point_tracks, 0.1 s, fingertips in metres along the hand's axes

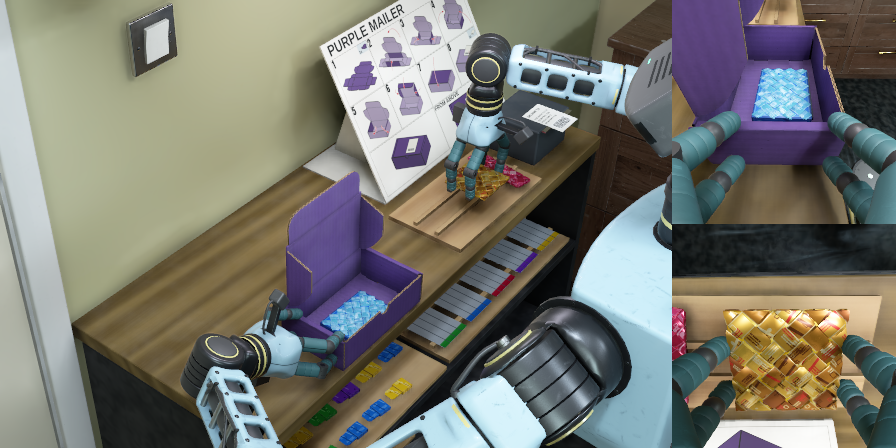R 239 -83 1752, -1 80 61, -62 47 -63, 75, tips 18 -44 131, 19 47 131, -19 47 131, -19 -44 131. L -34 163 1483, 55 -9 83, 79 38 -49, 60, tips 19 38 131, 19 -38 131, -19 -38 131, -19 38 131. Base. Camera 1879, 1 -80 -61
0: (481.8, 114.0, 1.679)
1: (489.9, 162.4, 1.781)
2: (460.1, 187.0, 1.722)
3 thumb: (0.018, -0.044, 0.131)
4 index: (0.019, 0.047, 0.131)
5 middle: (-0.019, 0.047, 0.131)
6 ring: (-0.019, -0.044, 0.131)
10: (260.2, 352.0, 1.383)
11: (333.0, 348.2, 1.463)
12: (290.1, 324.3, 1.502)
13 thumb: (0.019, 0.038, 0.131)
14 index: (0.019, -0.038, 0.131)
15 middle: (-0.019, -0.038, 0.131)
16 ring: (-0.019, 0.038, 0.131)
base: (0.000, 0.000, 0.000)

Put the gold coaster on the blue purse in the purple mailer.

0: (470.6, 126.3, 1.631)
1: (477.4, 177.3, 1.729)
2: (451.3, 199.0, 1.679)
3 thumb: (0.018, -0.034, 0.131)
4 index: (0.019, 0.030, 0.131)
5 middle: (-0.019, 0.030, 0.131)
6 ring: (-0.019, -0.027, 0.130)
10: (262.0, 355.6, 1.388)
11: (336.1, 354.3, 1.467)
12: (289.7, 328.3, 1.509)
13 thumb: (0.017, 0.044, 0.131)
16 ring: (-0.019, 0.039, 0.131)
